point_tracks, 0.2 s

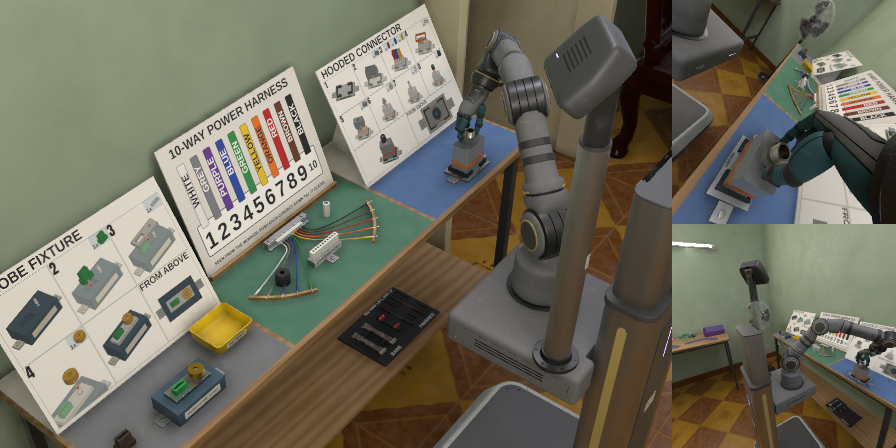R 313 -211 2228, 2 77 64, -76 43 -49, 23, tips 13 14 105, 13 64 105, 5 36 62. Base. Camera 1372, -2 -77 -64
0: (471.6, 89.7, 2.151)
1: (474.3, 129.9, 2.238)
2: (461.5, 137.0, 2.217)
3: (0.013, 0.014, 0.105)
4: (0.013, 0.064, 0.105)
5: (0.005, 0.036, 0.062)
base: (0.000, 0.000, 0.000)

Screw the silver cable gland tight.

0: (472.0, 89.5, 2.151)
1: (474.3, 129.7, 2.239)
2: (462.4, 137.2, 2.216)
3: (0.014, 0.014, 0.104)
4: (0.013, 0.063, 0.105)
